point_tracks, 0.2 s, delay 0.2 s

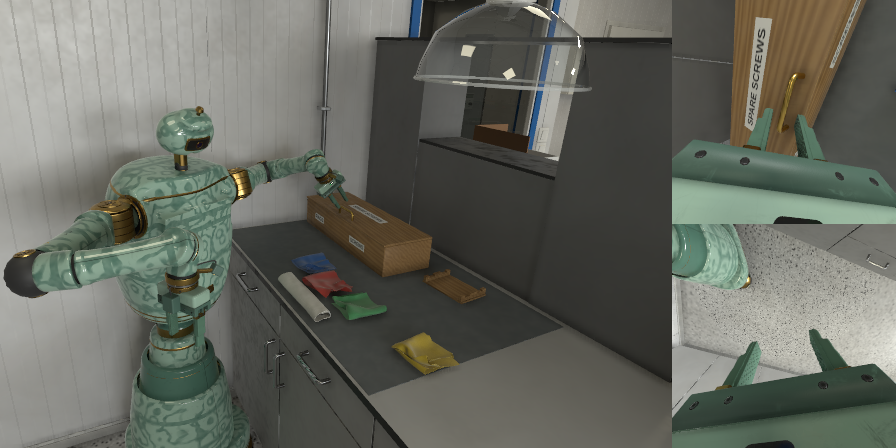R -331 244 1043, -5 94 35, 87 22 -45, 68. L 21 -87 1854, 47 69 55, -74 65 -19, 32. Base. Camera 1644, 5 -94 -34
0: (182.0, 285.1, 1.001)
1: (171.1, 327.0, 1.063)
2: (200.0, 339.8, 1.023)
10: (325.7, 178.1, 1.788)
11: (335.4, 205.0, 1.849)
12: (345.1, 196.6, 1.859)
base: (0.000, 0.000, 0.000)

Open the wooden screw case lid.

0: (182.0, 285.1, 1.001)
1: (171.0, 327.1, 1.063)
2: (199.9, 339.9, 1.023)
10: (329.8, 183.8, 1.804)
11: (339.6, 210.0, 1.866)
12: (348.6, 202.1, 1.875)
